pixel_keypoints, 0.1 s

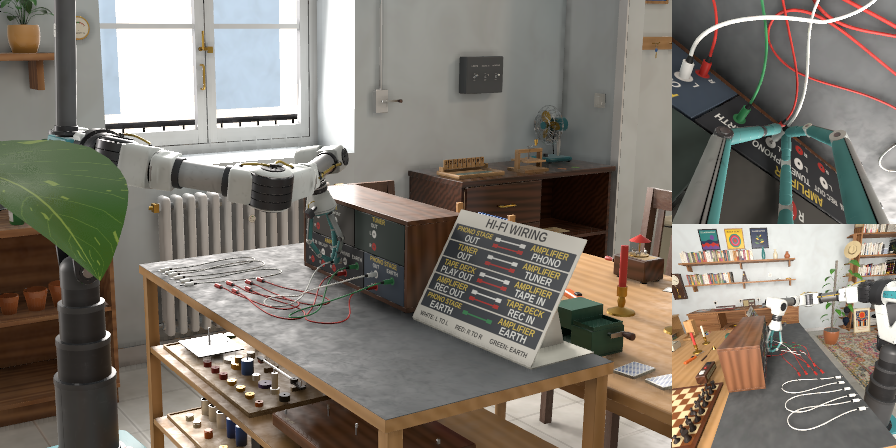R -7 100 2563, 21 93 31, -64 -11 76, 5, tips 0 -11 198, 4 6 197, -5 6 198. Base. Camera 700, 0 -98 -20

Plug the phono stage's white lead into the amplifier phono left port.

R488492500502554498493550503t500523491i478483489m524482487 B500500500
